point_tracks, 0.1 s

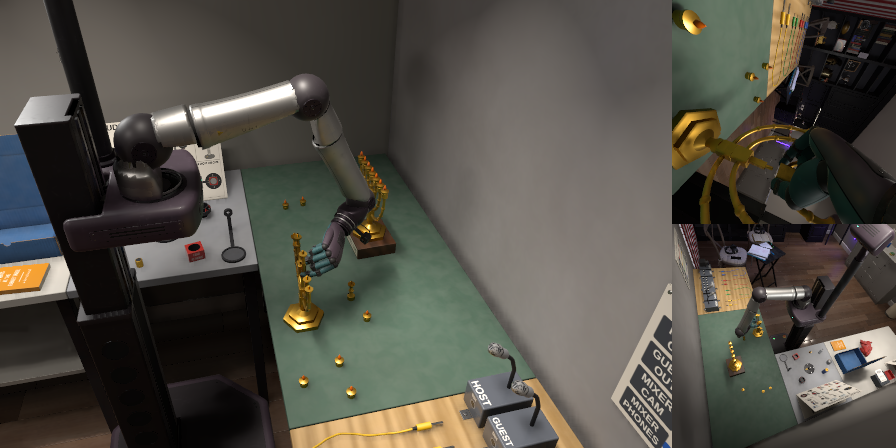R -80 114 1311, -87 48 8, 25 58 -78, 8, tips 16 30 124, 15 63 125, 7 45 63, -10 43 56, -22 42 51. Base. Camera 1024, 0 -82 -58
0: (344.7, 245.3, 1.302)
1: (301.8, 264.7, 1.322)
2: (304.1, 272.0, 1.300)
3: (0.016, 0.030, 0.124)
4: (0.015, 0.063, 0.125)
5: (0.007, 0.045, 0.063)
6: (-0.010, 0.043, 0.056)
7: (-0.022, 0.042, 0.051)
base: (0.000, 0.000, 0.000)

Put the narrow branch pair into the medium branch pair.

0: (344.8, 247.4, 1.305)
1: (302.4, 267.8, 1.323)
2: (304.0, 273.0, 1.307)
3: (0.018, 0.062, 0.110)
4: (0.021, 0.033, 0.111)
5: (0.007, 0.044, 0.064)
6: (-0.010, 0.042, 0.056)
7: (-0.021, 0.041, 0.051)
